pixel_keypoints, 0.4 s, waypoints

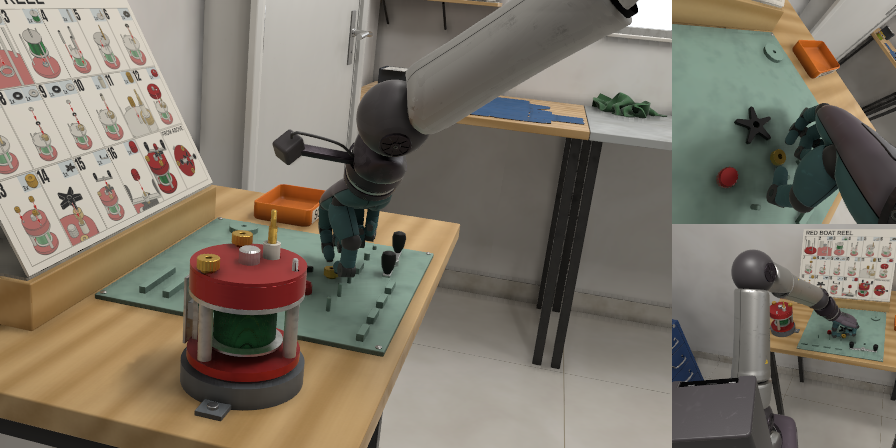R -1 56 939, -8 95 30, -25 -31 92, 17, tips 16 24 106, 17 70 108, 6 44 74, -10 41 66, -21 39 60. Base. Camera 339, 8 -95 -29

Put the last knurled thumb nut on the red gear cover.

R505438504501589505494574501t500500500i500500499m500500500r500500500l500500500 B500500500
